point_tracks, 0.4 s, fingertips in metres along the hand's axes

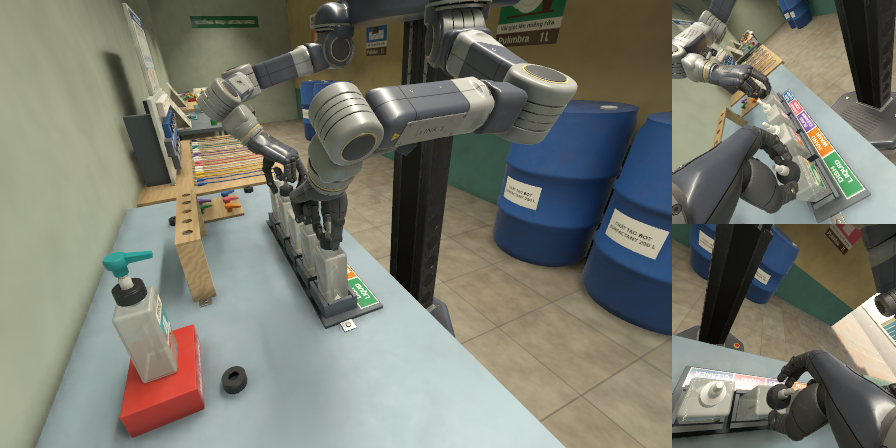R -121 -88 761, 5 88 46, 100 -3 -5, 40, tips 15 19 124, 24 75 125, 6 74 125, -10 40 66, -22 39 60. L -12 23 542, 5 88 46, 41 41 -82, 26, tips 16 -26 124, 24 -67 125, 6 -68 124, -10 -42 56, -22 -41 51. Base. Camera 1222, -5 -88 -46
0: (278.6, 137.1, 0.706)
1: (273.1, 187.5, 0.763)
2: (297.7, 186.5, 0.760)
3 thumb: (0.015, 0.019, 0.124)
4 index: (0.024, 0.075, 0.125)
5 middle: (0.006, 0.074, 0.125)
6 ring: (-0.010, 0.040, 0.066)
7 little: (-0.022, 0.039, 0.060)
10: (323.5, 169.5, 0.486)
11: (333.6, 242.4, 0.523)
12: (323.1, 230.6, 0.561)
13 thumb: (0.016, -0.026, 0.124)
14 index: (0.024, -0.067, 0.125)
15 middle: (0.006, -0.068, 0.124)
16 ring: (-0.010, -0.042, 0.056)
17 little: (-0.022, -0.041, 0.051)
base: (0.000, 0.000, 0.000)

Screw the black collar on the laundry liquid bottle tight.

0: (278.8, 137.0, 0.707)
1: (275.0, 188.3, 0.756)
2: (295.4, 185.4, 0.767)
3 thumb: (0.015, 0.024, 0.124)
4 index: (0.024, 0.070, 0.125)
5 middle: (0.006, 0.068, 0.125)
6 ring: (-0.010, 0.041, 0.066)
7 little: (-0.021, 0.039, 0.059)
10: (323.4, 169.4, 0.486)
11: (326.2, 240.8, 0.528)
12: (330.3, 231.7, 0.555)
13 thumb: (0.016, -0.035, 0.122)
14 index: (0.023, -0.062, 0.125)
15 middle: (0.006, -0.064, 0.124)
16 ring: (-0.010, -0.043, 0.055)
17 little: (-0.021, -0.041, 0.051)
